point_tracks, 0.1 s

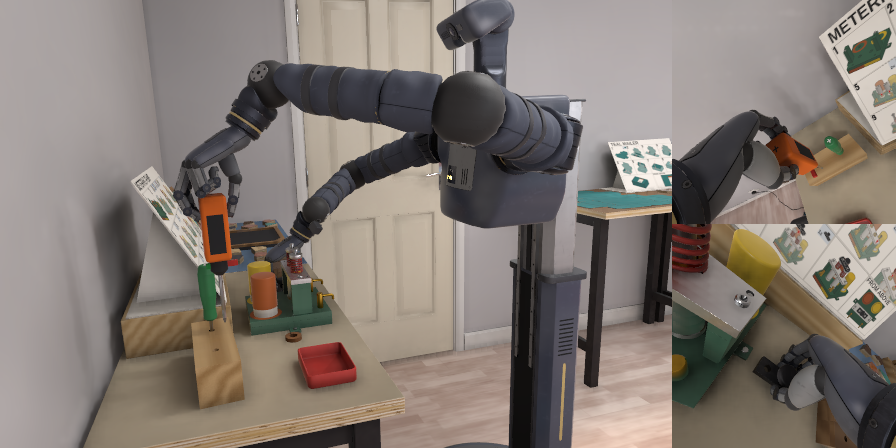R -143 166 1269, 5 98 20, -98 9 -20, 23, tips 16 26 124, 21 64 126, 4 64 125, -13 63 122, -28 62 109. L -200 -22 772, 3 98 21, 96 -9 28, 36, tips 16 -21 124, 25 -72 125, 6 -72 125, -10 -43 56, -22 -42 51. Base. Camera 426, -5 -98 -20
0: (278.2, 241.5, 1.245)
1: (289.5, 284.3, 1.273)
2: (273.2, 286.1, 1.264)
3: (0.016, 0.026, 0.124)
4: (0.021, 0.064, 0.126)
5: (0.004, 0.064, 0.125)
6: (-0.013, 0.063, 0.122)
7: (-0.028, 0.062, 0.109)
10: (205.2, 134.4, 0.747)
11: (229.3, 208.1, 0.780)
12: (193.7, 210.9, 0.764)
13: (0.016, -0.021, 0.124)
14: (0.025, -0.072, 0.125)
15: (0.006, -0.072, 0.125)
16: (-0.010, -0.043, 0.056)
17: (-0.022, -0.042, 0.051)
base: (0.000, 0.000, 0.000)

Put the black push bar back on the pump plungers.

0: (278.4, 242.1, 1.246)
1: (286.8, 285.1, 1.272)
2: (276.5, 286.2, 1.267)
3: (0.018, 0.055, 0.113)
4: (0.020, 0.050, 0.120)
5: (0.004, 0.057, 0.122)
6: (-0.013, 0.058, 0.121)
10: (195.2, 145.8, 0.728)
11: (215.0, 221.4, 0.758)
12: (188.2, 223.5, 0.748)
13: (0.019, -0.051, 0.115)
14: (0.023, -0.058, 0.122)
15: (0.006, -0.058, 0.121)
16: (-0.010, -0.043, 0.055)
17: (-0.021, -0.041, 0.051)
